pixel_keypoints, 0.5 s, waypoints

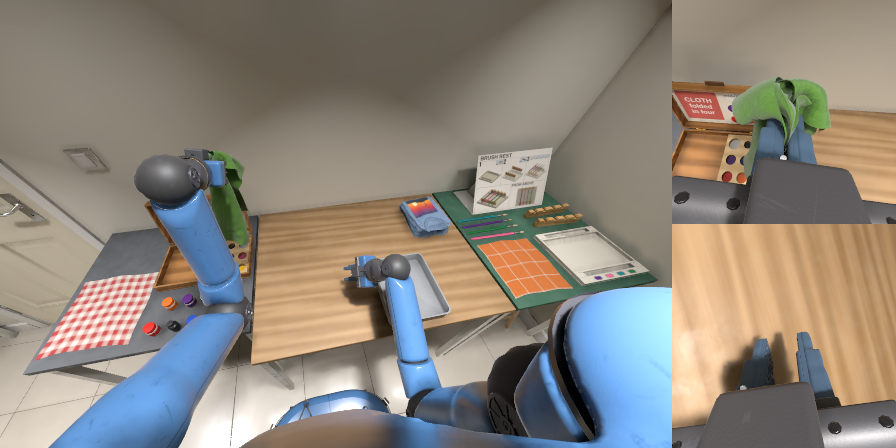R 45 174 782, -52 25 82, -4 -96 27, 25. L -297 -133 544, -21 -30 93, 98 -1 21, 7. Base. Camera 845, 0 -68 -74

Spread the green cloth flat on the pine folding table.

R543571491513582475515559483 L373423505397416504389415509 B500500500
